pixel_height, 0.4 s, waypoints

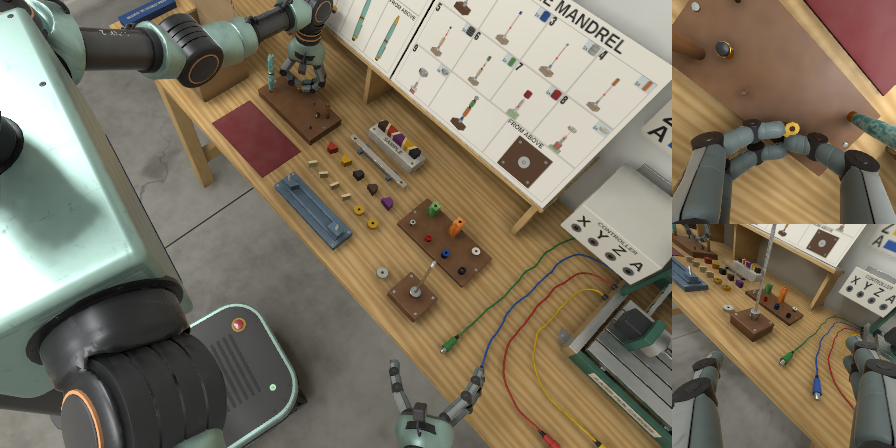R 209 822 115, 34 36 87, 90 -38 -19, 126, tips 0 -75 146, 12 74 147, -12 74 147. L -49 896 830, -11 99 -10, -98 -9 17, 0, tips 0 9 129, 12 -7 131, -12 -4 130. Base. Camera 927, 4 90 44, 100 -4 0

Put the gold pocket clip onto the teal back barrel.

R434372104500500500500 L302084040t500499499i500502499m500500500 B500500500
